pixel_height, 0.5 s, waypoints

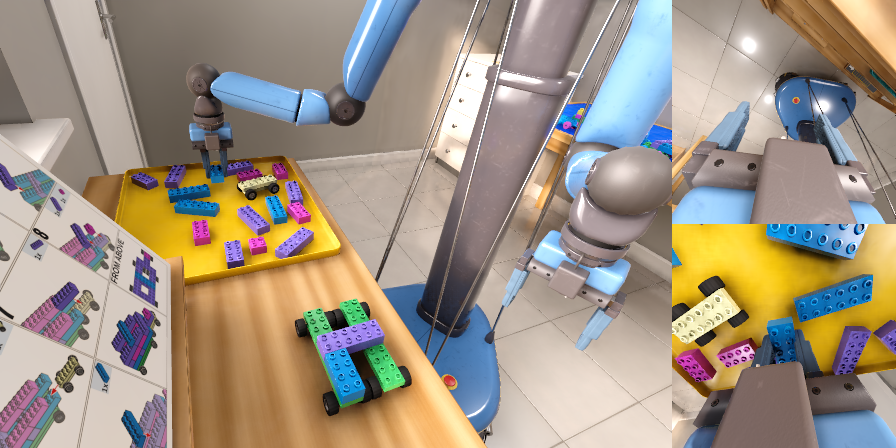R -282 423 817, 0 100 0, -95 -1 -32, 31. L 336 378 339, 0 100 0, -71 0 70, 94. Base. Camera 472, 4 57 82, 100 -7 0

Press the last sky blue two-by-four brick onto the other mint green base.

R245194076500499500469 L545315094 B500500500
